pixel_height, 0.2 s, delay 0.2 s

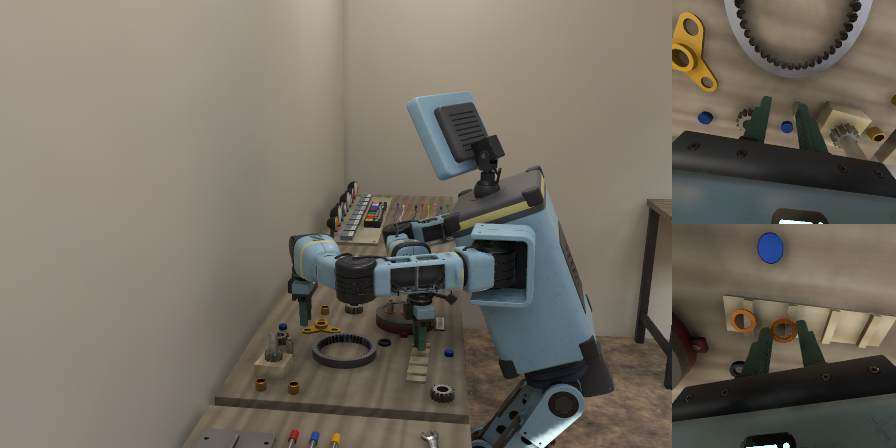R 223 790 1679, 0 100 0, 16 0 -99, 32. L -90 730 1714, 0 100 0, -19 0 -98, 32. Base. Camera 831, 0 26 97, 100 1 0

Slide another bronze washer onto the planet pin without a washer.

R417317087500491500468 L288329080500500500500 B500500500
